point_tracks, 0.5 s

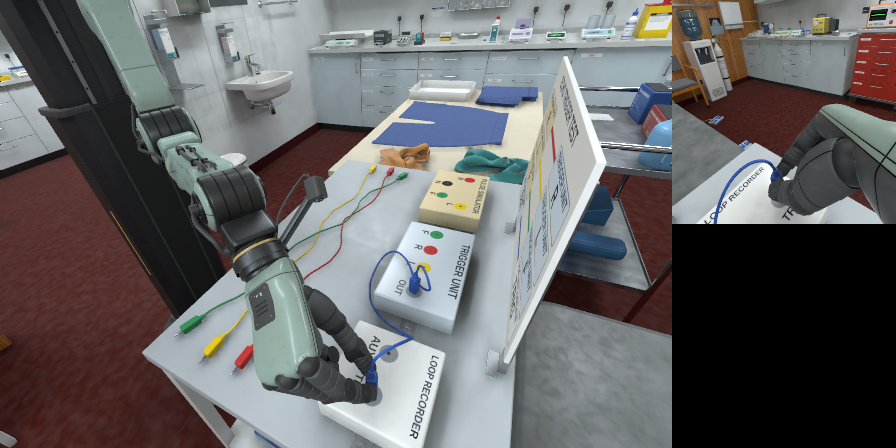R 31 173 344, 70 62 35, -10 58 -81, 0, tips 20 44 149, 21 71 150, 8 54 75, -14 52 67. Base. Camera 433, -8 -80 -59
0: (282.6, 321.2, 0.302)
1: (362.6, 366.4, 0.352)
2: (362.0, 383.6, 0.336)
3: (0.020, 0.044, 0.149)
4: (0.021, 0.071, 0.150)
5: (0.008, 0.054, 0.075)
6: (-0.014, 0.052, 0.067)
base: (0.000, 0.000, 0.000)

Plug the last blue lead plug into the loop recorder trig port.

0: (283.8, 325.1, 0.310)
1: (362.7, 368.4, 0.360)
2: (361.6, 385.8, 0.344)
3: (0.022, 0.058, 0.145)
4: (0.023, 0.057, 0.146)
